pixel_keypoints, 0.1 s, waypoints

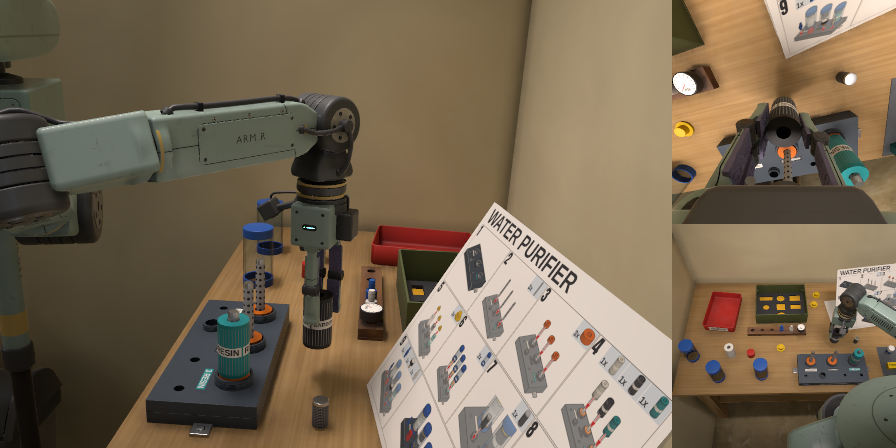R -24 109 842, -3 96 29, -31 27 -91, 38. Base. Camera 459, 4 -96 -29

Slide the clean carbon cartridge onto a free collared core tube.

R473408480473538461468544501 B500500500
